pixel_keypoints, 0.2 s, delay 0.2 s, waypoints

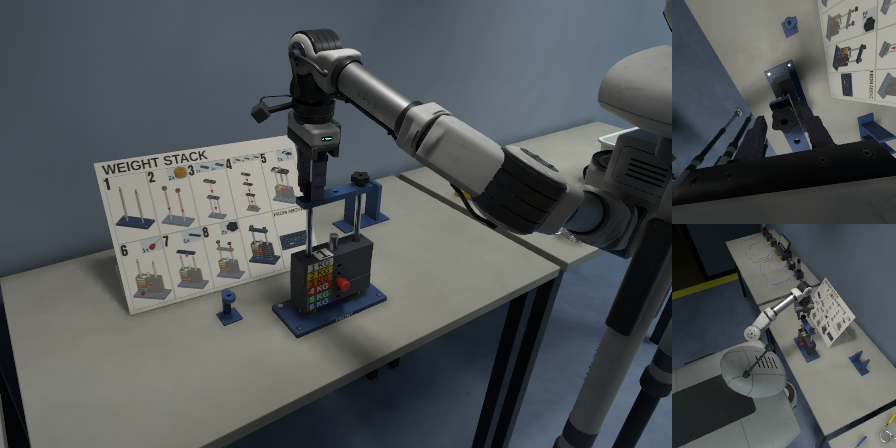R -44 -64 863, -6 87 49, -43 -46 78, 50. Base. Camera 652, 4 -87 -49

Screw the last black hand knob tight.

R476343500494447527454441474 B500500500
